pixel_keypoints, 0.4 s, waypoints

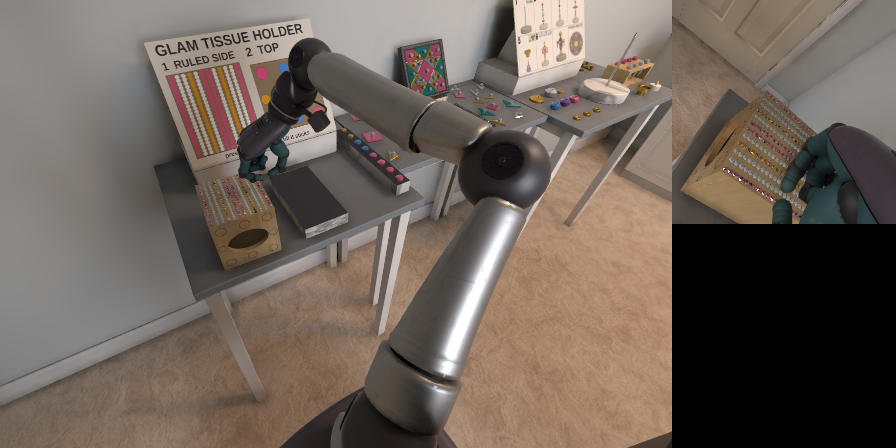R -142 -93 674, -2 61 79, -91 31 -26, 0, tips 17 36 107, 18 58 109, 6 44 74, -10 41 66, -22 39 59. Base. Camera 578, 0 -71 -71

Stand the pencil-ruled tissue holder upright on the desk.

R421358488434429490427432492t500500500i500500499m500500500r500500500l500500500 B500500500
